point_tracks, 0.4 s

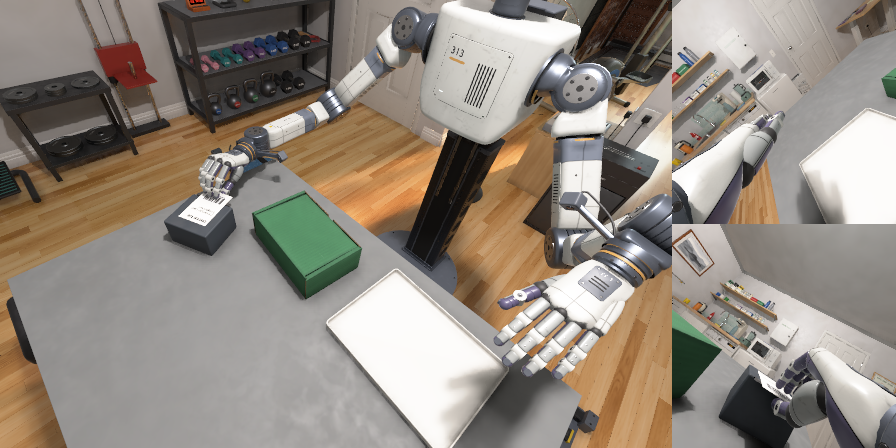R -304 -77 826, -34 93 -11, -16 -17 -97, 13, tips 15 32 124, 21 61 126, 4 61 125, -13 62 122, -27 64 109. L 291 161 485, -29 75 60, 78 -18 60, 30, tips 55 -104 75, 27 -143 97, 4 -153 102, -18 -145 97, -40 -123 85. Base. Camera 655, 8 -68 -73
0: (235.0, 151.3, 0.839)
1: (220.8, 195.0, 0.842)
2: (214.2, 191.6, 0.809)
3: (0.015, 0.032, 0.124)
4: (0.021, 0.061, 0.126)
5: (0.004, 0.061, 0.125)
6: (-0.013, 0.062, 0.122)
7: (-0.027, 0.064, 0.109)
10: (585.2, 277.8, 0.414)
11: (532.6, 322.8, 0.500)
12: (518.7, 335.2, 0.470)
13: (0.055, -0.104, 0.075)
14: (0.027, -0.143, 0.097)
15: (0.004, -0.153, 0.102)
16: (-0.018, -0.145, 0.097)
17: (-0.040, -0.123, 0.085)
base: (0.000, 0.000, 0.000)

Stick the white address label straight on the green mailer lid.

0: (235.0, 151.3, 0.839)
1: (219.5, 194.3, 0.835)
2: (215.5, 192.3, 0.816)
3: (0.015, 0.040, 0.124)
4: (0.021, 0.051, 0.126)
5: (0.004, 0.053, 0.125)
6: (-0.013, 0.053, 0.122)
7: (-0.027, 0.055, 0.109)
13: (0.056, -0.104, 0.074)
14: (0.027, -0.144, 0.097)
16: (-0.017, -0.145, 0.097)
